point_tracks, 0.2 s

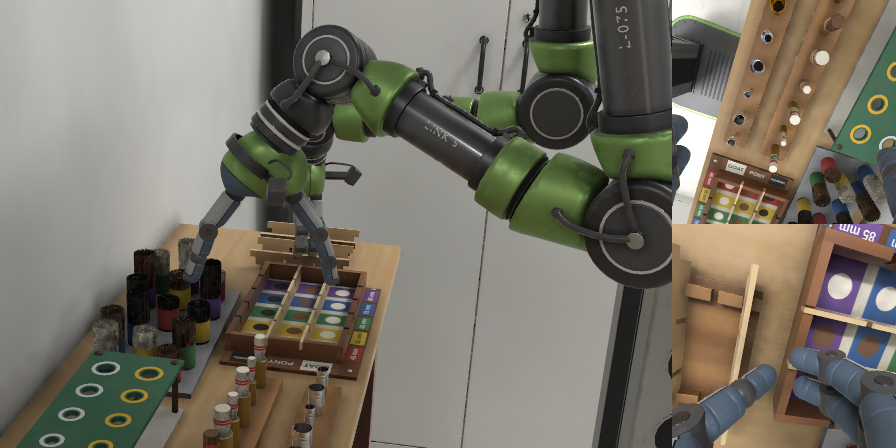R -50 35 1631, -3 96 27, 18 27 -95, 10, tips 0 -14 145, 12 13 146, -12 13 146. L -80 48 1135, -5 93 36, -99 0 -14, 126, tips 0 75 145, 12 -74 147, -12 -74 147. Base. Camera 675, 5 -93 -36
0: (304.8, 170.0, 1.598)
1: (301.7, 242.6, 1.645)
2: (304.6, 248.1, 1.617)
3: (0.000, -0.014, 0.145)
4: (0.012, 0.013, 0.146)
5: (-0.012, 0.013, 0.146)
10: (263.9, 161.8, 1.092)
11: (193.4, 268.0, 1.125)
12: (328.3, 267.0, 1.145)
13: (0.000, 0.075, 0.145)
14: (0.012, -0.074, 0.147)
15: (-0.012, -0.074, 0.147)
base: (0.000, 0.000, 0.000)

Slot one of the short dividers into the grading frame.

0: (303.8, 163.5, 1.620)
1: (301.3, 235.0, 1.667)
2: (300.0, 240.4, 1.639)
3: (0.000, -0.013, 0.145)
4: (0.012, 0.012, 0.146)
10: (264.2, 161.8, 1.092)
11: (193.5, 268.0, 1.125)
12: (328.5, 267.0, 1.144)
